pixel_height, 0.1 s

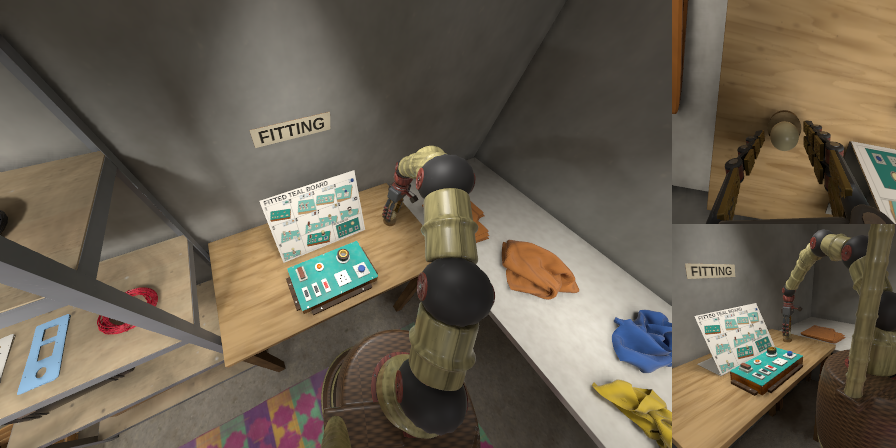R 275 847 694, 0 100 0, -77 0 -63, 63. Base. Camera 914, 0 80 59, 100 0 0

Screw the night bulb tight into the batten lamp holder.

R391212063501500500500 B500500500
